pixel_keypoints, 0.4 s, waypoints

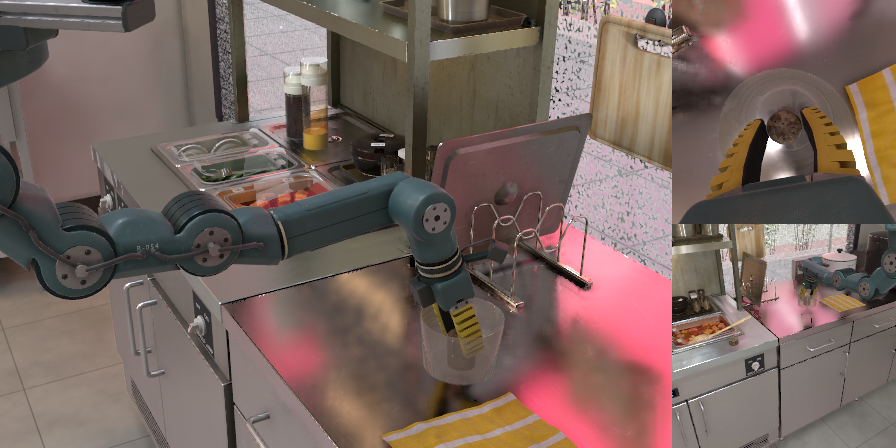R 186 170 1310, 30 82 50, 35 39 -85, 46. Base. Camera 753, -1 -91 -42

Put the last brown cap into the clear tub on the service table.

R605566497613645499635681495
